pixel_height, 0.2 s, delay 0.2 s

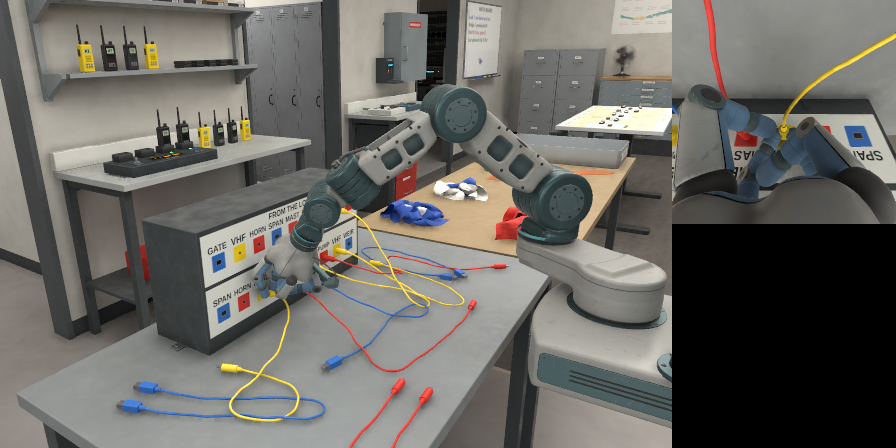R -144 493 1026, -44 85 30, -89 -38 -25, 23, tips 0 -25 127, -23 0 98, 0 17 155, -17 0 155. Base. Camera 571, -1 31 95, 100 2 0

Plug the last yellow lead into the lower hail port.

R275293077500501501485i500500500m500481489r519500489 B500500500
